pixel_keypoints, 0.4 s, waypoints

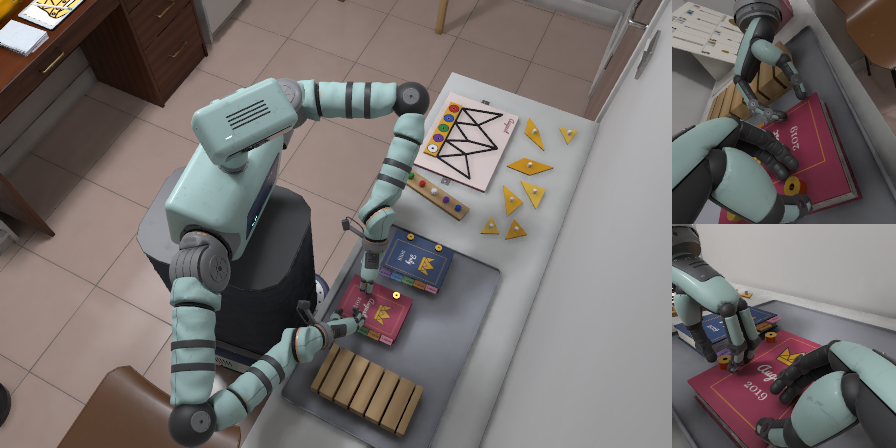R 29 222 1475, 10 -26 96, 99 8 -8, 23, tips 13 22 104, 20 57 105, 5 58 106. L 80 150 1514, 0 49 87, 8 -87 49, 23, tips 12 -22 104, 20 -57 105, 6 -57 105. Base. Camera 1438, -2 -50 -87

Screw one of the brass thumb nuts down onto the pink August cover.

R507661503501629503521632502t500500500i500500500m499504502 L533555500525575499537596500t500500500i500501500m500501500 B501500500
